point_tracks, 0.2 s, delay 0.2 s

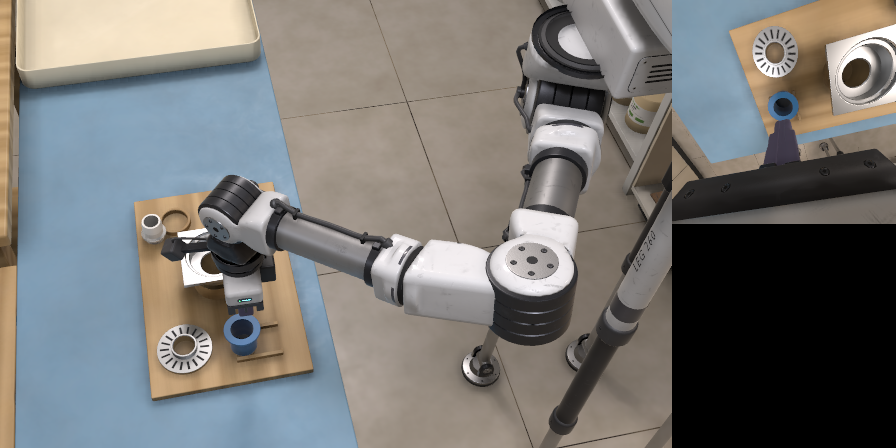R -128 116 1199, -2 60 80, -18 -79 59, 0. Base. Camera 1156, 2 -60 -80
0: (238.2, 257.1, 1.102)
1: (245.2, 311.3, 1.193)
2: (243.6, 299.2, 1.204)
base: (0.000, 0.000, 0.000)

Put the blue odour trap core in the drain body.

0: (229.7, 266.4, 1.125)
1: (236.8, 318.9, 1.215)
2: (235.3, 307.1, 1.227)
